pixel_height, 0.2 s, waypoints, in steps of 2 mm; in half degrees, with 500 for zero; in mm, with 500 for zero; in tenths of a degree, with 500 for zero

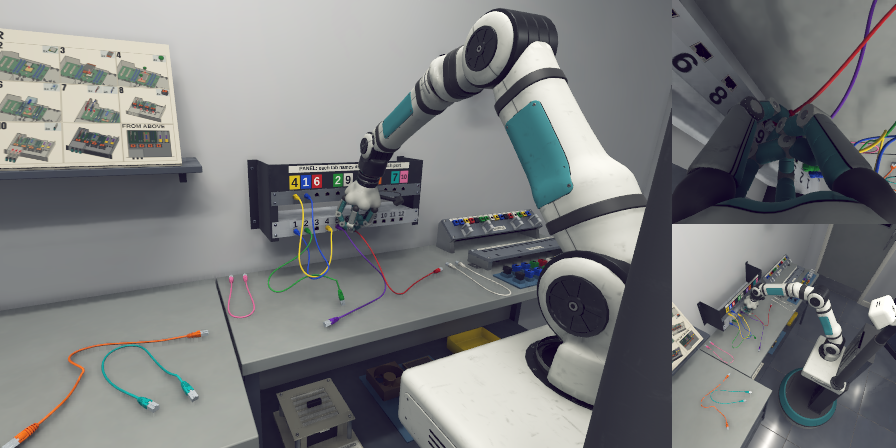R 57 288 979, -19 93 30, -84 0 -55, 7, tips 0 -4 139, -14 4 115, 6 10 138, -7 16 141, 21 8 90. Base. Camera 1308, 0 27 96, 100 -2 0

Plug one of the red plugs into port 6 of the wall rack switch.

R353227509500500500493t500518484i495502493m495489492r502485492l499499504 B500500500
